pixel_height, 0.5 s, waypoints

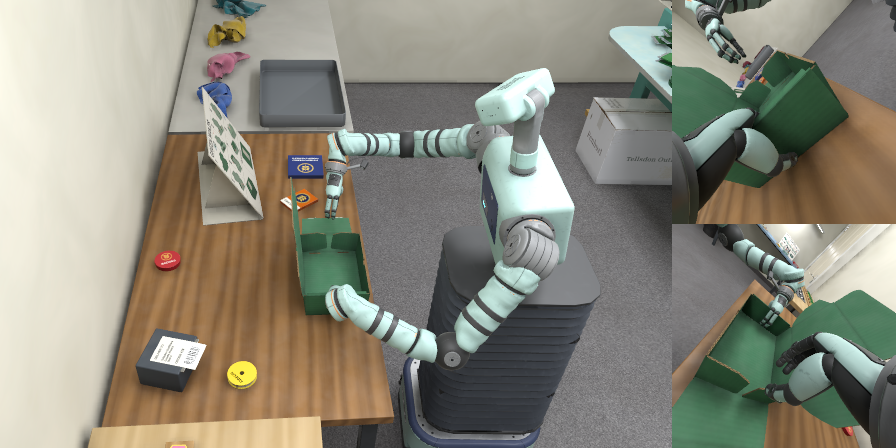R 42 1150 1408, -3 99 -14, -23 -14 -96, 26, tips 13 20 104, 18 59 105, 3 58 105. L 56 1271 1137, -3 99 14, 18 14 -97, 9, tips 12 -31 103, 18 -53 105, 4 -54 105. Base. Camera 1292, 3 65 76, 100 -4 0

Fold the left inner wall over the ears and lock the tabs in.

R332211142500500500499t500500500i500500500m500499500 L335309019500500500512t500509501i500495500m500496500 B500500500
